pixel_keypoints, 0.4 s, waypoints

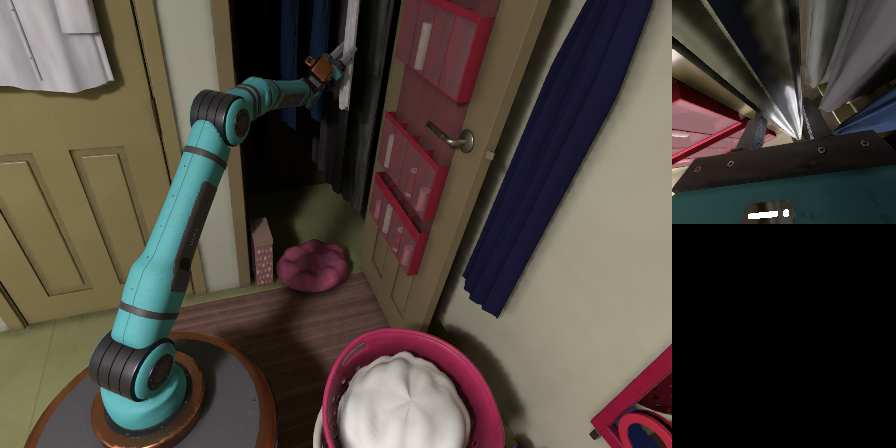R 46 -638 1411, 69 -72 -5, -54 -56 62, 48. Camera 1467, 8 -78 -62

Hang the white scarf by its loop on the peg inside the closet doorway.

R517266553542233560532227552
